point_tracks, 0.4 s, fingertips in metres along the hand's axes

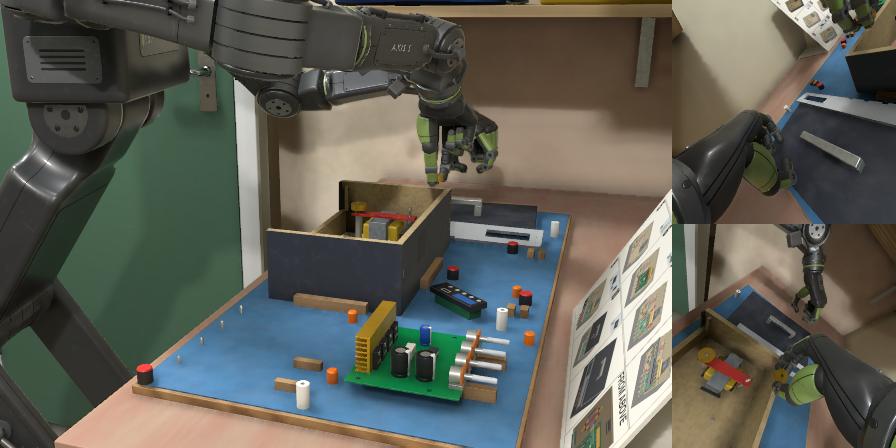R 148 -75 1108, 1 96 29, 34 -27 90, 16, tips 15 32 125, 24 62 126, 6 63 125, -10 43 56, -22 42 51. L 247 -89 1339, 12 98 16, -67 -4 74, 11, tips 18 -28 106, 18 -66 108, 6 -43 74, -10 -40 66, -22 -39 60. Base. Camera 390, -1 -96 -29
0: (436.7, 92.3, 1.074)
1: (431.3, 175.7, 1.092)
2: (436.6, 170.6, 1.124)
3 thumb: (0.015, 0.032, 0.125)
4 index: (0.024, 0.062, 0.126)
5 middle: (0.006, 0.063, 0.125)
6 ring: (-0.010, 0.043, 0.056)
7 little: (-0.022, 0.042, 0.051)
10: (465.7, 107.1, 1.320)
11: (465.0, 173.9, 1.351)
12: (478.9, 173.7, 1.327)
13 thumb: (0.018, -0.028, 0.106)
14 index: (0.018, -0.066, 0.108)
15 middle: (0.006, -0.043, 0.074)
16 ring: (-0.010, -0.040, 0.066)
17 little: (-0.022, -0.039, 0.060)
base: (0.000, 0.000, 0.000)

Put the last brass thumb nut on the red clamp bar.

0: (412.5, 111.8, 1.081)
1: (408.1, 193.1, 1.106)
2: (411.6, 189.9, 1.125)
3 thumb: (0.017, 0.049, 0.119)
4 index: (0.022, 0.052, 0.123)
5 middle: (0.005, 0.055, 0.122)
7 little: (-0.021, 0.042, 0.051)
10: (465.7, 107.1, 1.320)
11: (465.0, 173.9, 1.350)
12: (479.0, 173.7, 1.327)
15 middle: (0.006, -0.043, 0.075)
17 little: (-0.021, -0.039, 0.060)
